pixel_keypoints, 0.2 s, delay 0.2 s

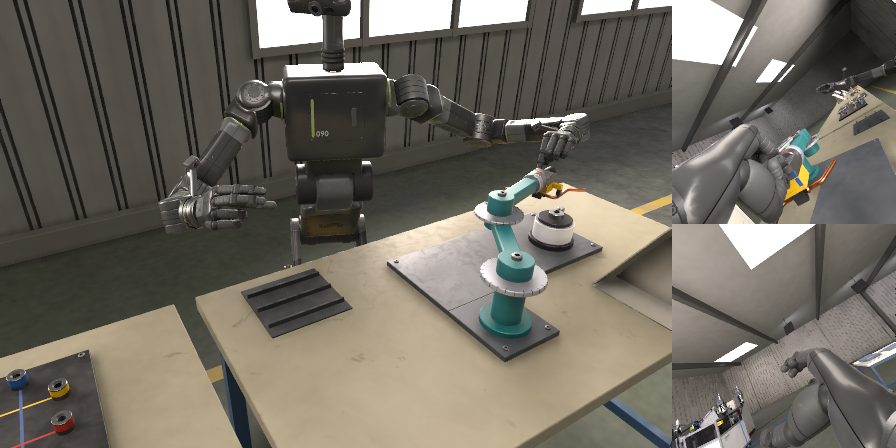R -129 -41 916, 100 3 -7, -7 -13 -99, 80, tips 15 -1 124, 24 94 125, 6 94 125, -10 40 66, -22 39 59. L 546 -152 1355, -46 87 -18, 43 40 81, 0, tips 21 -44 80, 17 -50 125, 6 -44 75, -10 -40 66, -22 -39 60. Base. Camera 731, -1 -88 -48

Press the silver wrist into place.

R363461501433471503422456497t500500500i500501500m500500500r500500499l500500500 L710314469696379479696375478t501500500i500502500m500500500r500500500l500501501 B500500500
